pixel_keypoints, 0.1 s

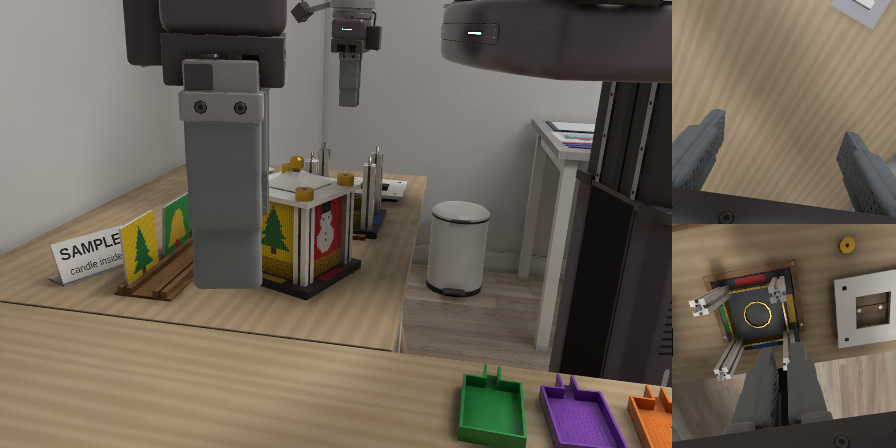R 22 -205 977, -3 95 32, 18 -31 93, 13. L -51 -1 309, -3 95 32, 8 32 -94, 94. Base. Camera 314, 3 -95 -32

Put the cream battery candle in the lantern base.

R515209504511326504514322504 L396168515391601515409482511 B500500500
